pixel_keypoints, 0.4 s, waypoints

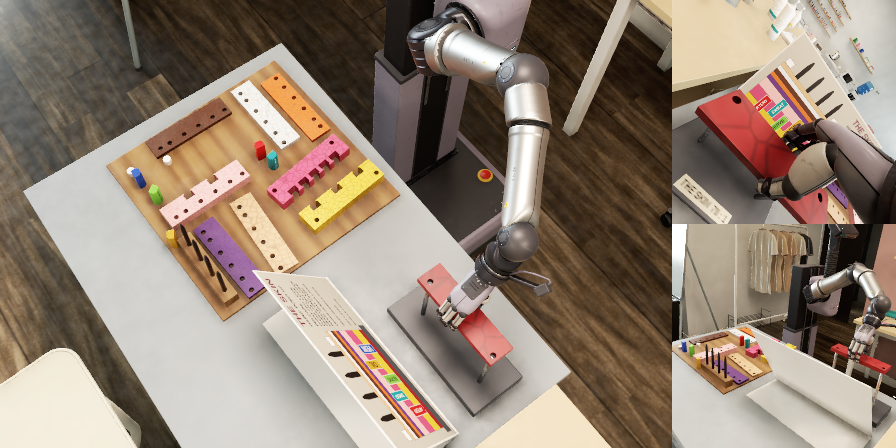R 240 168 1452, 2 44 90, -80 54 -25, 50, tips 13 7 104, 18 69 105, 3 70 105, -11 70 102. Base. Camera 1576, -2 -45 -90

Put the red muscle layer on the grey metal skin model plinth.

R636601507638624505616649508t501526496i500486498m500493499r501497499 B500500500
